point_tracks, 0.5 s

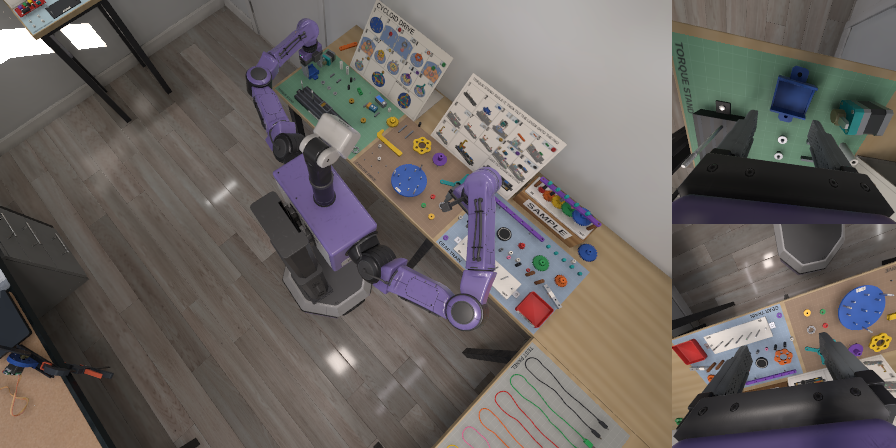R 395 -41 1140, 4 31 95, -57 -78 28, 94. L -105 -705 1622, 4 34 94, 73 -65 20, 71. Base. Camera 1374, -4 -31 -95
0: (470.8, 195.8, 1.026)
1: (470.7, 224.1, 1.124)
2: (447.0, 196.7, 1.156)
10: (309.1, 46.8, 1.509)
11: (319.4, 62.3, 1.631)
12: (304.5, 73.6, 1.613)
base: (0.000, 0.000, 0.000)

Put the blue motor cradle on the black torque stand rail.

0: (470.9, 195.7, 1.026)
1: (470.7, 224.1, 1.124)
2: (447.0, 196.7, 1.156)
10: (306.5, 44.5, 1.526)
11: (317.4, 60.0, 1.647)
12: (301.5, 70.2, 1.632)
